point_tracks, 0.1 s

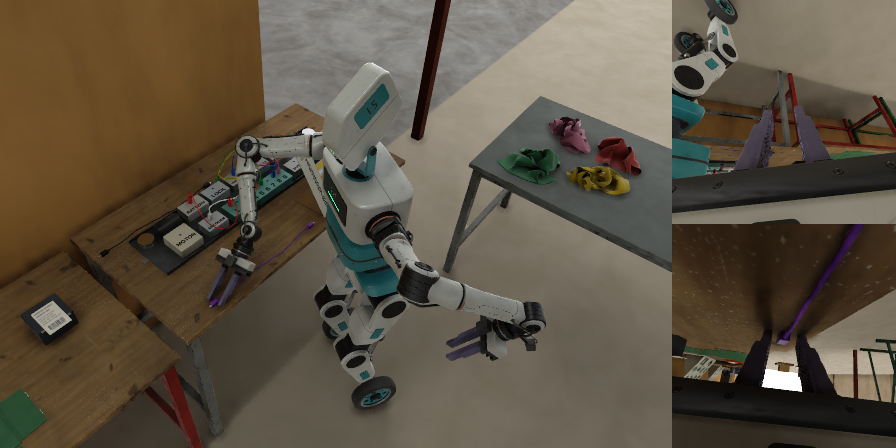R -408 257 1790, -45 89 -7, 85 40 -33, 35. L 322 349 1453, -61 47 64, -18 70 -69, 31. Base. Camera 1496, 5 -69 -72
0: (231.7, 266.7, 1.799)
1: (209.3, 294.7, 1.800)
2: (221.8, 301.9, 1.781)
10: (485.5, 334.5, 1.377)
11: (450.8, 357.0, 1.435)
12: (451.4, 341.2, 1.470)
base: (0.000, 0.000, 0.000)

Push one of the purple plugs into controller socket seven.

0: (231.6, 266.9, 1.800)
1: (213.3, 297.2, 1.794)
2: (217.8, 299.8, 1.788)
10: (485.5, 334.5, 1.376)
11: (450.8, 357.0, 1.435)
12: (451.3, 341.1, 1.470)
